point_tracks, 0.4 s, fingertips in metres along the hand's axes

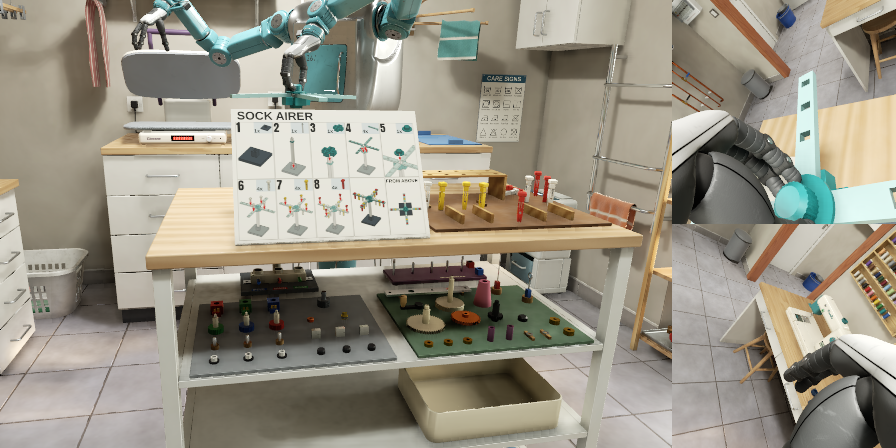R -656 -633 1824, -2 96 27, -59 21 -78, 96, tips 15 -12 123, 21 106 124, 4 106 125. L -113 -386 1424, -2 96 27, 58 -21 79, 29, tips 15 -23 124, 24 -67 126, 6 -67 125. Base. Camera 1208, 2 -96 -27
0: (149.4, 10.2, 1.792)
1: (165.7, 47.2, 1.870)
2: (137.6, 45.1, 1.779)
3 thumb: (0.015, -0.012, 0.123)
4 index: (0.021, 0.106, 0.124)
5 middle: (0.004, 0.106, 0.125)
10: (294.3, 39.4, 1.391)
11: (300.0, 84.9, 1.443)
12: (288.9, 84.9, 1.405)
13 thumb: (0.015, -0.023, 0.124)
14 index: (0.024, -0.067, 0.126)
15 middle: (0.006, -0.067, 0.125)
base: (0.000, 0.000, 0.000)

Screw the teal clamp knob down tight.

0: (149.5, 10.2, 1.792)
1: (165.8, 47.2, 1.870)
2: (137.6, 45.1, 1.779)
10: (294.8, 39.4, 1.391)
11: (300.2, 85.0, 1.428)
12: (289.6, 84.8, 1.420)
13 thumb: (0.016, -0.038, 0.121)
14 index: (0.023, -0.061, 0.124)
15 middle: (0.006, -0.058, 0.123)
